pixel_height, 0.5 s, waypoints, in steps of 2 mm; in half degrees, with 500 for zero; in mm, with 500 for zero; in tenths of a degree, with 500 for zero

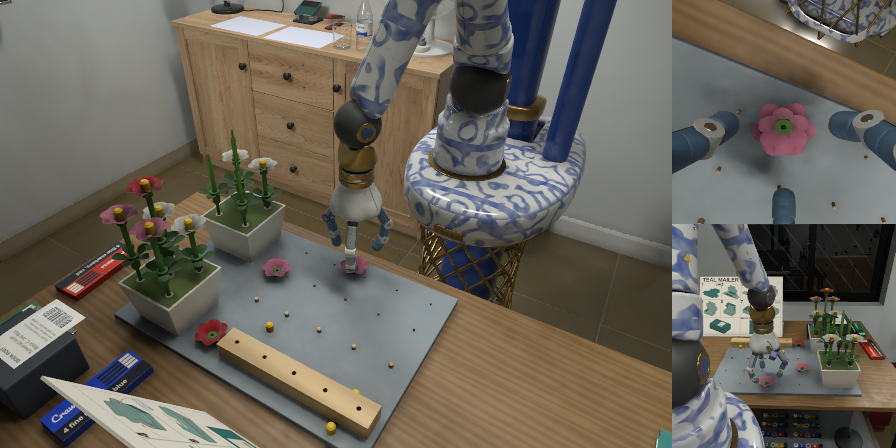R 32 579 698, 0 100 0, 77 0 -64, 69, tips 0 -43 147, 37 21 147, -37 21 147. Base. Camera 1426, 0 60 80, 100 1 0

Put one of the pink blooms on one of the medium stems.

R354258411500515500488t500505500i495498500m504498500
